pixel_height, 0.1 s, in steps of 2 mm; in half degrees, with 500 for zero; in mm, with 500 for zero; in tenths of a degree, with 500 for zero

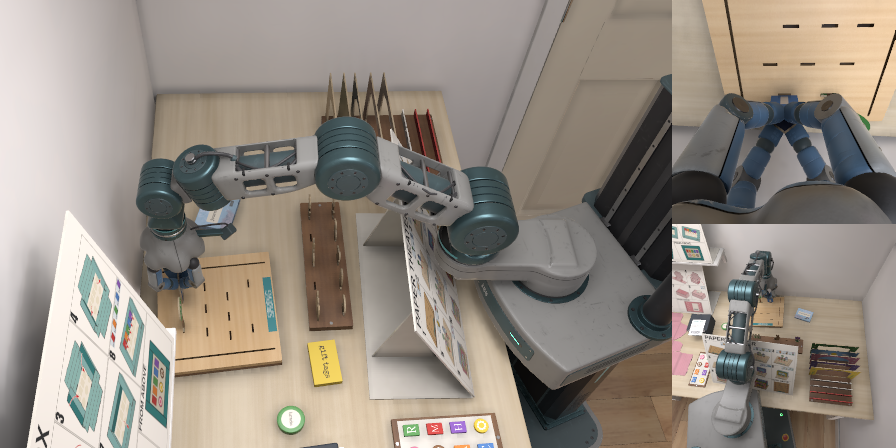R -210 1125 690, -1 100 1, -59 0 -80, 4, tips 0 -11 156, 11 0 156, 0 12 156, -12 0 156. Base. Camera 2017, 6 80 59, 100 -7 0

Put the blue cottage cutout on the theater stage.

R178278444500500500496t500512493i480500487m500481488r519500489 B500500500
